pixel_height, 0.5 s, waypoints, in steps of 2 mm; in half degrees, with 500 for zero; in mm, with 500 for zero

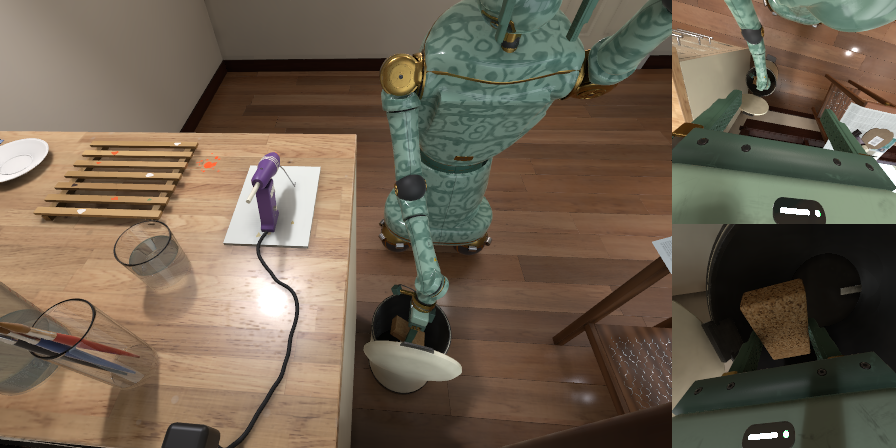R 182 1045 383, -22 92 -31, 24 36 90, 61. L 336 264 617, 0 100 0, 100 0 -8, 110. Camera 1381, -4 78 62, 100 5 0

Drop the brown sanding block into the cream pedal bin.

R409331169500500500490 L536032559
